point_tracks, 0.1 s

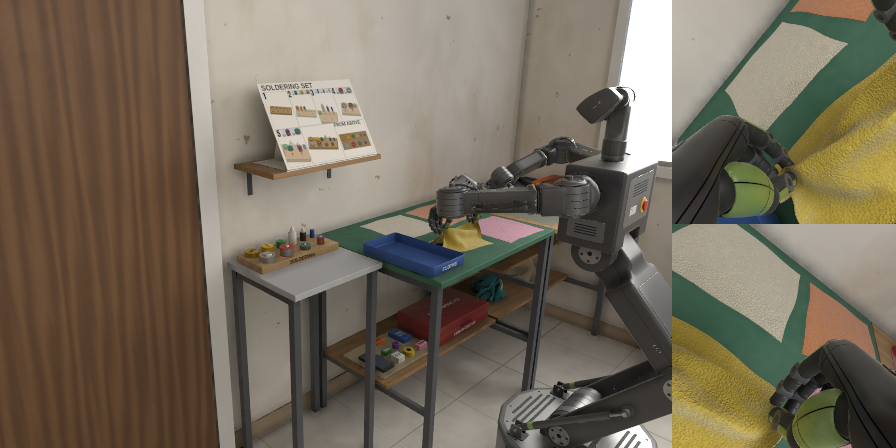R 537 -13 2100, 0 95 33, -56 -27 78, 0, tips 16 42 122, 20 55 125, 3 54 125, -12 50 122, -27 52 109. L 398 26 1981, -4 96 28, 48 26 -84, 0, tips 19 -53 121, 21 -67 125, 3 -51 125, -13 -56 122, -27 -58 109. Base. Camera 711, 0 -95 -31
0: (474.7, 190.2, 2.061)
1: (474.0, 220.4, 2.092)
2: (470.1, 219.1, 2.108)
3: (0.016, 0.042, 0.122)
4: (0.020, 0.055, 0.125)
5: (0.003, 0.054, 0.125)
6: (-0.012, 0.050, 0.122)
7: (-0.027, 0.052, 0.109)
10: (445.7, 198.4, 1.947)
11: (444.4, 230.7, 1.972)
12: (440.9, 229.2, 1.989)
13: (0.019, -0.053, 0.121)
14: (0.021, -0.067, 0.125)
15: (0.003, -0.051, 0.125)
16: (-0.013, -0.056, 0.122)
17: (-0.027, -0.058, 0.109)
base: (0.000, 0.000, 0.000)

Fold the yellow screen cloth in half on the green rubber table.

0: (474.7, 190.2, 2.061)
1: (474.0, 220.5, 2.092)
2: (470.1, 219.1, 2.108)
3: (0.017, 0.055, 0.117)
4: (0.020, 0.045, 0.121)
5: (0.004, 0.049, 0.123)
10: (445.7, 198.5, 1.947)
11: (444.4, 230.8, 1.972)
12: (440.9, 229.3, 1.989)
13: (0.017, -0.063, 0.116)
14: (0.021, -0.062, 0.123)
15: (0.004, -0.046, 0.123)
